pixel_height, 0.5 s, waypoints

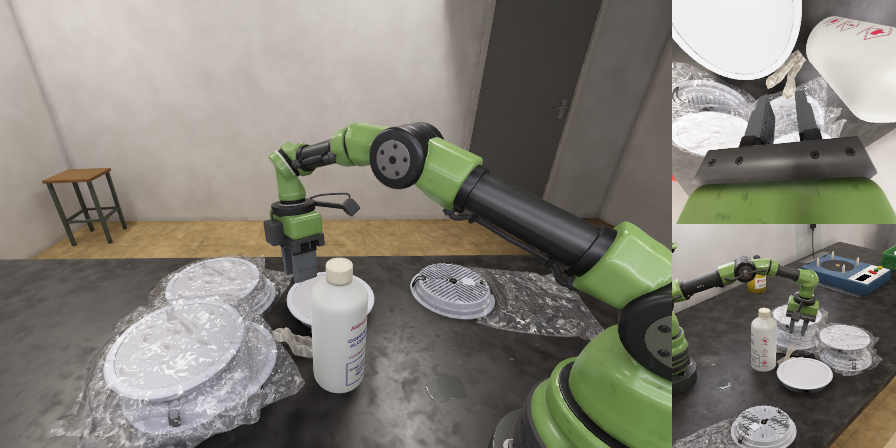R -61 294 445, 7 99 -14, 53 -15 -83, 28. Camera 439, 0 43 90, 100 0 0

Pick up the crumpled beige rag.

R290307074497458508500
